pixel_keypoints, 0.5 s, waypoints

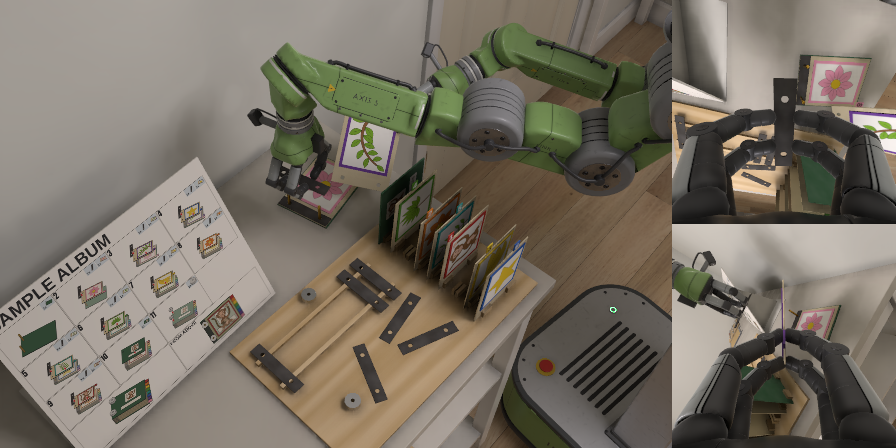R 114 -198 1514, -84 55 0, -5 -7 100, 0, tips 19 -4 145, 18 6 146, -18 6 145, -18 -5 145. L -62 -75 1399, 2 59 80, 51 -70 50, 16, tips 18 16 130, 18 -16 130, -18 -16 130, -18 17 130. Base. Camera 1236, -1 -59 -80

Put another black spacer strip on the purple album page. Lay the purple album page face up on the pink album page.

R584338506524364511525371510t499531477i500457465m500457465r500540467 L460365500467429497460441503t500495498i500508496m500507496r500493497 B500500500
